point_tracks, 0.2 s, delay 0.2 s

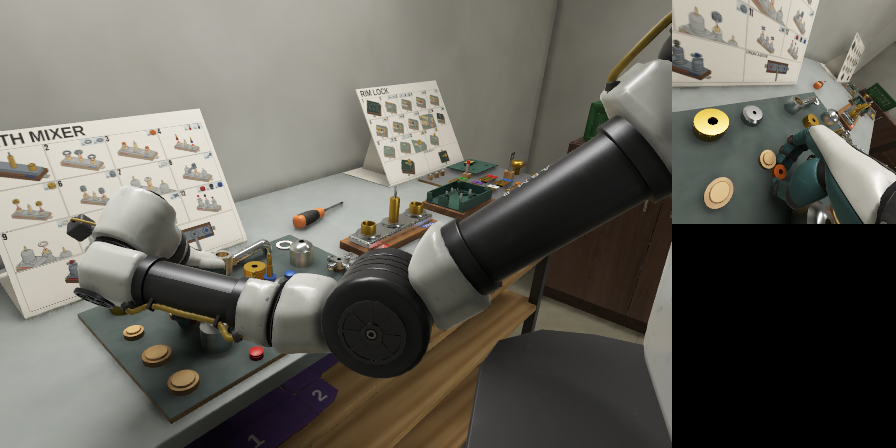R -224 137 712, -2 92 39, 25 -38 89, 19, tips 16 29 124, 24 64 125, 6 62 125, -10 40 64, -21 39 58. Base. Camera 434, 2 -92 -39
0: (180.7, 241.4, 0.664)
1: (182.8, 318.7, 0.694)
2: (196.1, 304.8, 0.729)
3: (0.016, 0.029, 0.124)
4: (0.024, 0.064, 0.125)
5: (0.006, 0.062, 0.125)
6: (-0.010, 0.040, 0.064)
7: (-0.021, 0.039, 0.058)
base: (0.000, 0.000, 0.000)

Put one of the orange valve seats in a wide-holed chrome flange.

0: (200.1, 203.2, 0.667)
1: (201.8, 281.0, 0.700)
2: (213.0, 270.4, 0.730)
3: (0.015, 0.032, 0.123)
4: (0.024, 0.062, 0.125)
5: (0.006, 0.060, 0.124)
6: (-0.010, 0.041, 0.062)
7: (-0.021, 0.039, 0.056)
